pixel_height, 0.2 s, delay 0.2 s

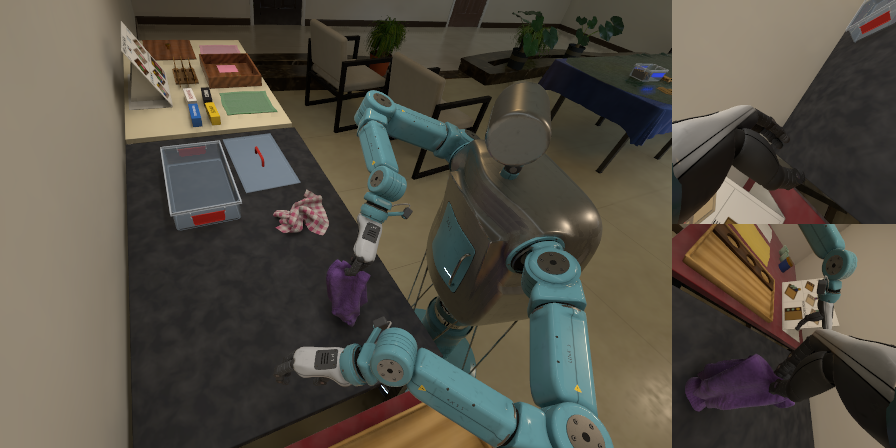R 115 647 517, -30 96 1, -14 -3 -99, 2, tips 15 34 125, 21 50 126, 7 51 125. L 16 686 268, -20 98 1, 98 20 -8, 46, tips 15 -16 125, 21 -77 125, 4 -77 125. Base. Camera 850, 8 69 72, 99 -12 0

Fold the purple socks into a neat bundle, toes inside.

R346288163500500500498t504535484i497478489m498489494 L302377164500500500501t500500500i500500500m500500500 B500500500
